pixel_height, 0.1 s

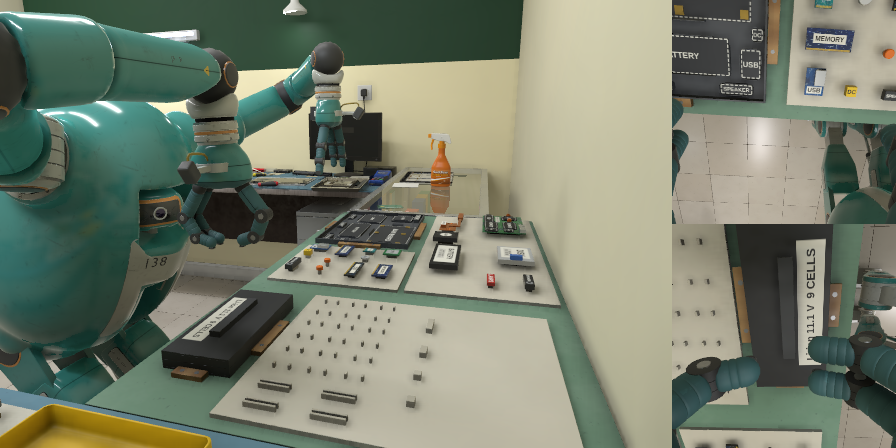R -156 188 650, 5 100 -1, -96 5 27, 28, tips 0 -23 129, 12 22 131, -12 22 131. L -17 123 1101, 0 100 0, -28 0 -96, 126, tips 0 75 145, 12 -74 147, -12 -74 147. Base. Camera 327, 0 24 97, 100 2 0

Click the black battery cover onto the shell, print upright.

done
